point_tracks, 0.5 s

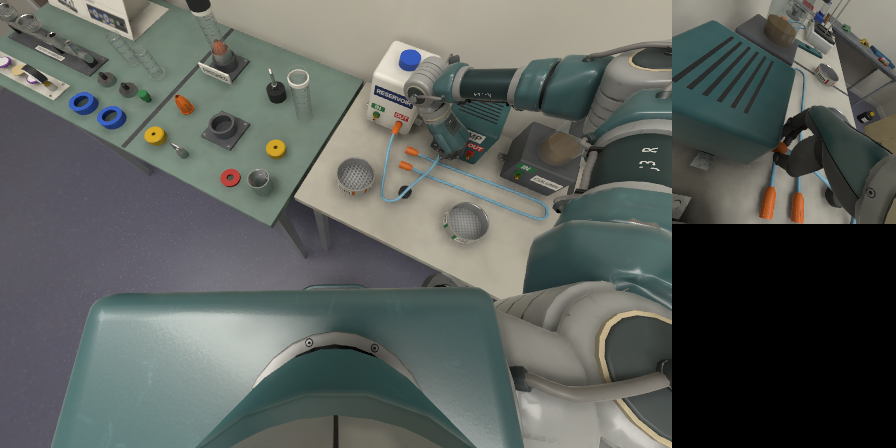R 295 -207 684, 7 21 98, 82 55 -17, 15, tips 15 33 124, 25 63 127, 6 63 126, -10 43 56, -22 42 51. Base. Camera 640, 0 -31 -95
0: (459.4, 122.3, 0.567)
1: (435.5, 145.3, 0.688)
2: (446.9, 151.6, 0.681)
3: (0.015, 0.033, 0.124)
4: (0.025, 0.063, 0.127)
5: (0.006, 0.063, 0.126)
6: (-0.010, 0.043, 0.056)
7: (-0.022, 0.042, 0.051)
base: (0.000, 0.000, 0.000)

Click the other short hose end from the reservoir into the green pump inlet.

0: (462.7, 119.0, 0.548)
1: (433.3, 141.2, 0.671)
2: (453.3, 152.2, 0.660)
3: (0.015, 0.017, 0.123)
4: (0.024, 0.075, 0.125)
5: (0.006, 0.077, 0.125)
6: (-0.010, 0.040, 0.060)
7: (-0.021, 0.040, 0.054)
